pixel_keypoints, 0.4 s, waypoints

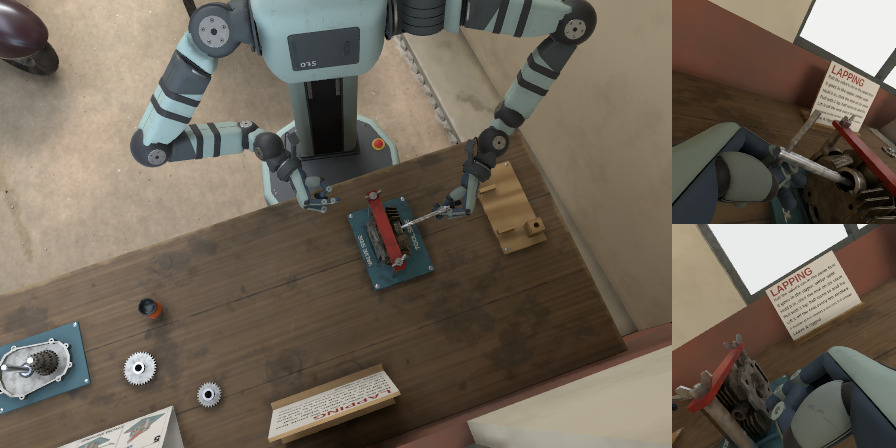R 0 -57 1315, 98 20 9, -16 94 -29, 0, tips 17 37 67, 15 40 104, 5 37 62, -8 34 55. L 226 -27 1291, -90 39 21, -35 -92 18, 0, tips 13 -52 97, 18 -36 103, 4 -24 94, -9 -37 46. Base. Camera 1335, -2 -31 -95

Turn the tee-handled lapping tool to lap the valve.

R449446500501456500499468500t500500500i500499500m500500500r500500500 L649444497597470490599479502t506481485i496514491m500501499r500500501 B500500500
